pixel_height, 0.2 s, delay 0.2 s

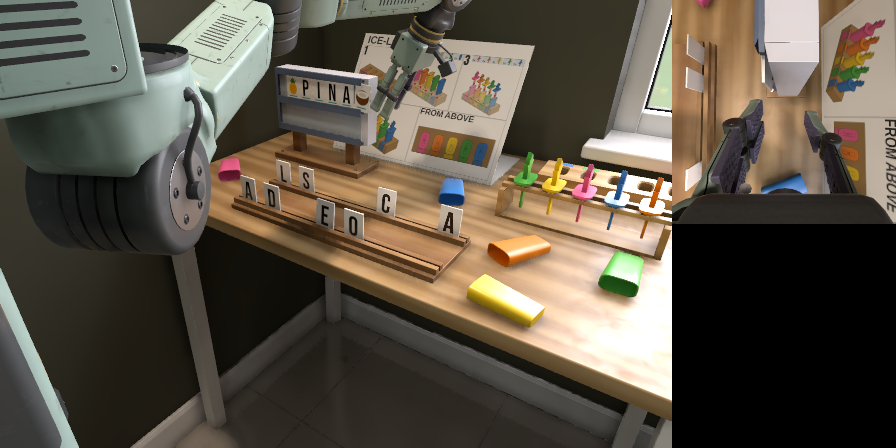R 107 257 985, -36 89 27, 60 1 80, 46. Camera 426, -1 48 88, 100 2 0

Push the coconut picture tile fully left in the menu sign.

R389101169500500500500
